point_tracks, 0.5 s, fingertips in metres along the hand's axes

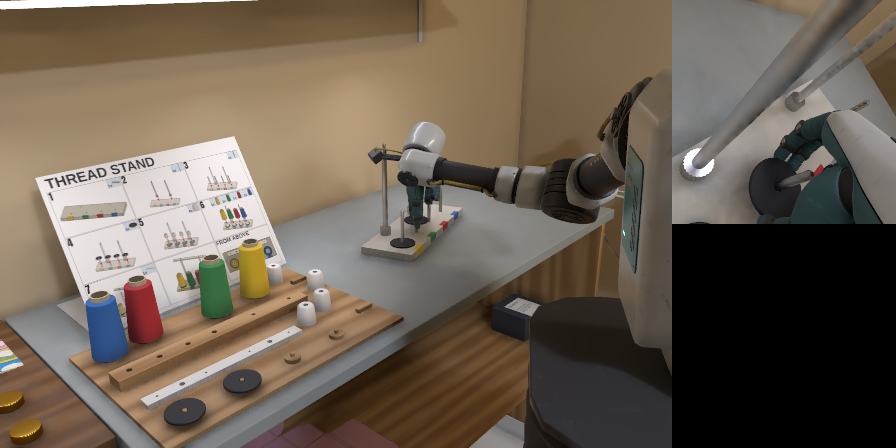R 186 -15 1394, 5 94 33, 11 -34 94, 48, tips 14 14 124, 24 78 125, 6 77 125, -10 43 56, -22 41 51. Base. Camera 523, -5 -94 -34
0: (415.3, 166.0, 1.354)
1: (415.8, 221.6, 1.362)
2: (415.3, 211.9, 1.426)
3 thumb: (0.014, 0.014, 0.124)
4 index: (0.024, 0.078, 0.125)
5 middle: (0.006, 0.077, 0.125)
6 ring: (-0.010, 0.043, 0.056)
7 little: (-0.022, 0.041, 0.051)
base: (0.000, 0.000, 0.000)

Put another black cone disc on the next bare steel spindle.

0: (415.1, 174.8, 1.360)
1: (415.6, 230.2, 1.367)
2: (415.1, 219.8, 1.433)
3 thumb: (0.014, 0.012, 0.124)
4 index: (0.024, 0.080, 0.126)
5 middle: (0.006, 0.080, 0.126)
6 ring: (-0.011, 0.042, 0.056)
7 little: (-0.021, 0.041, 0.051)
